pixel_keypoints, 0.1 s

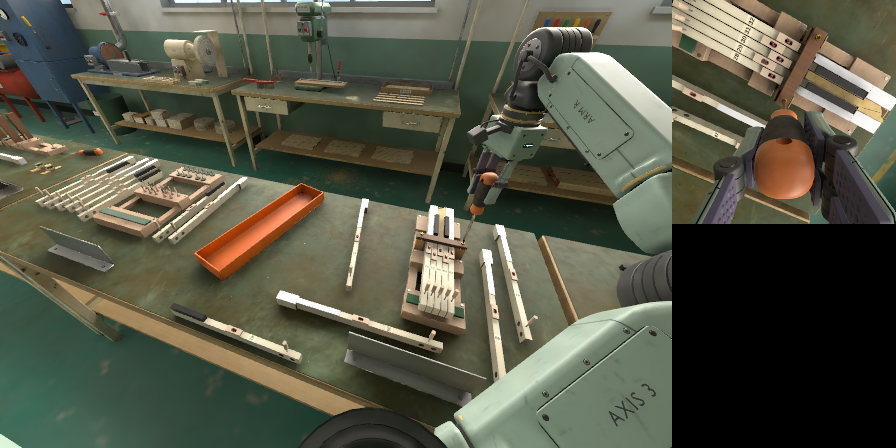R 327 -72 539, 0 76 66, -14 -65 75, 31. Base. Camera 539, 0 -76 -66

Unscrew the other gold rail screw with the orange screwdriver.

R674370500658457513639445487 B500500500
